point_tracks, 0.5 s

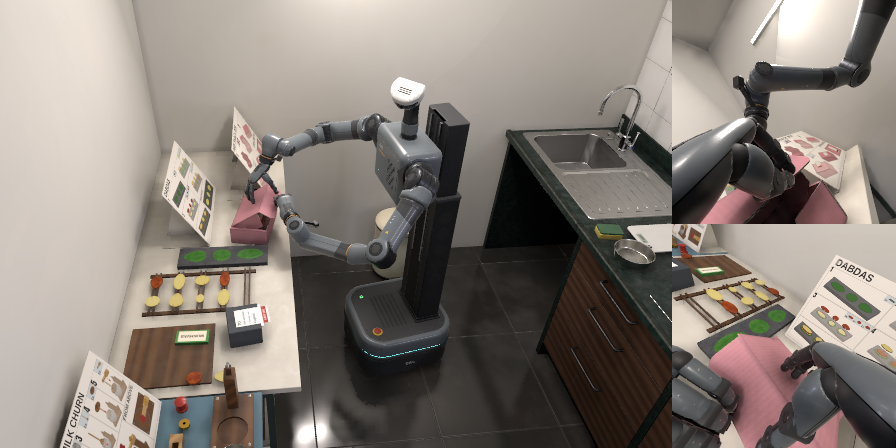R -299 -119 2293, 26 86 44, -91 37 -19, 88, tips 17 -6 124, 28 99 125, 6 99 124, -17 99 121. L -217 -83 2281, -34 -1 94, 21 97 9, 0, tips 16 -40 123, 24 -51 125, 6 -50 124, -13 -51 121. Base. Camera 1475, 3 -79 -61
0: (253.8, 168.3, 2.241)
1: (275.1, 189.8, 2.304)
2: (250.8, 199.1, 2.283)
3: (0.017, -0.006, 0.124)
4: (0.028, 0.099, 0.125)
5: (0.006, 0.099, 0.124)
6: (-0.017, 0.099, 0.121)
10: (290.0, 202.2, 2.168)
11: (282.9, 205.3, 2.282)
12: (281.8, 200.6, 2.280)
13: (0.016, -0.040, 0.123)
14: (0.024, -0.051, 0.125)
15: (0.006, -0.050, 0.124)
16: (-0.013, -0.051, 0.121)
base: (0.000, 0.000, 0.000)

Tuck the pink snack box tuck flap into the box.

0: (254.4, 169.1, 2.243)
1: (275.7, 190.5, 2.306)
2: (251.5, 199.9, 2.285)
3: (0.017, -0.005, 0.124)
4: (0.028, 0.098, 0.125)
6: (-0.017, 0.098, 0.121)
10: (285.0, 206.5, 2.183)
11: (278.2, 209.4, 2.297)
12: (277.1, 204.7, 2.295)
13: (0.018, -0.043, 0.122)
14: (0.024, -0.049, 0.124)
15: (0.006, -0.049, 0.123)
16: (-0.013, -0.052, 0.121)
